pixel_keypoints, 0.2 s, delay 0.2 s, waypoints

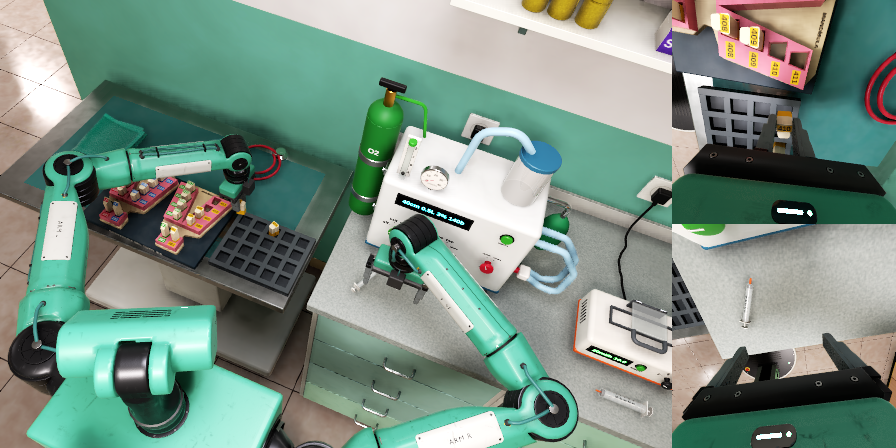R 126 145 1138, -11 58 81, 93 36 -13, 110. L -275 -58 1428, -11 58 81, 40 -72 57, 23. Camera 1248, 11 -58 -81

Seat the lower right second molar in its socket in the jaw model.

R566553501 L394421494401458492392468497
